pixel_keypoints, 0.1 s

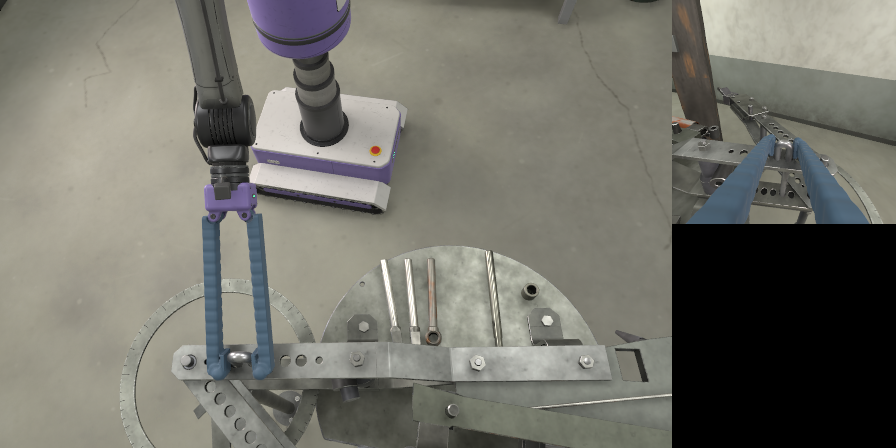R -163 239 863, 4 100 8, -100 4 8, 45. Camera 1894, -10 -41 -90

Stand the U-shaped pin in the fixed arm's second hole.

R401602501428704500381705502
